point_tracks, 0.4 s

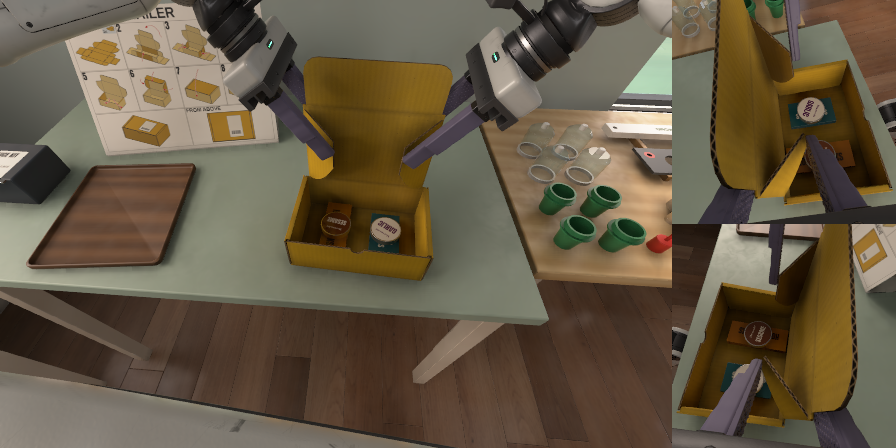R 122 -123 465, -56 41 72, 13 -81 57, 50. L -14 -138 477, 57 53 62, -14 81 -56, 50. Base. Head 8 53. Camera 482, 0 -61 -80
0: (482.7, 88.5, 0.379)
1: (412.8, 160.4, 0.445)
2: (412.1, 130.7, 0.485)
10: (273.5, 74.4, 0.402)
11: (322.5, 152.0, 0.457)
12: (329.3, 123.6, 0.497)
base: (0.000, 0.000, 0.000)
head: (0.148, 0.919)

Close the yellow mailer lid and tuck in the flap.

0: (483.6, 88.3, 0.380)
1: (413.4, 157.1, 0.450)
2: (413.1, 131.7, 0.484)
10: (273.6, 73.3, 0.404)
11: (322.9, 148.5, 0.462)
12: (328.7, 124.4, 0.496)
head: (0.147, 0.919)
